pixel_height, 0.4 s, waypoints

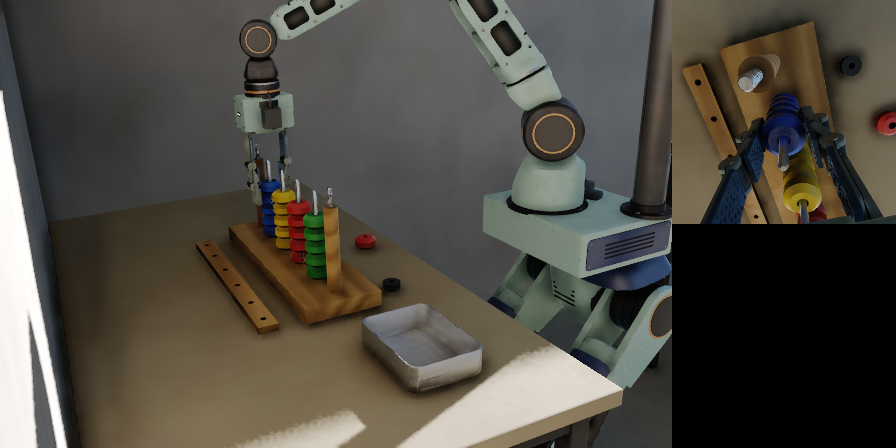R -142 364 1211, 0 100 0, 91 0 42, 40. Base. Camera 484, -2 34 94, 100 5 0

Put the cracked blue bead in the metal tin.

R269184132500500500493
